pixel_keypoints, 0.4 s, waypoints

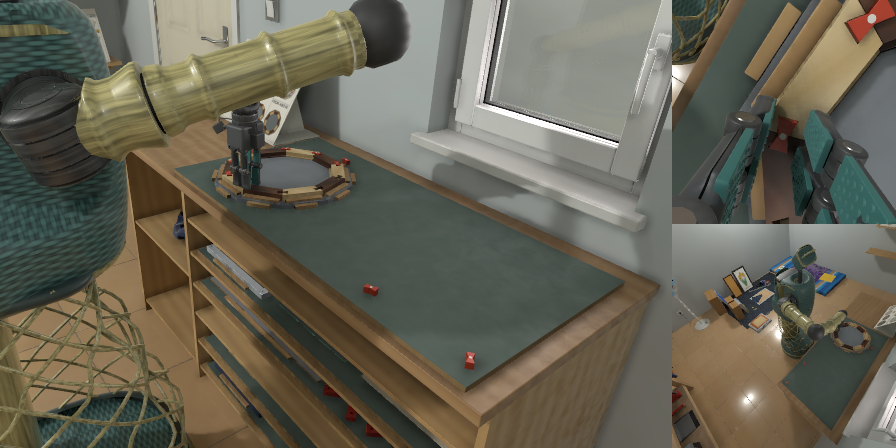R -227 -117 1404, -5 88 47, 54 -37 75, 25. Base. Camera 625, 5 -88 -46

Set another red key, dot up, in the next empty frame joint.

R419358467412431467427423470 B500500500
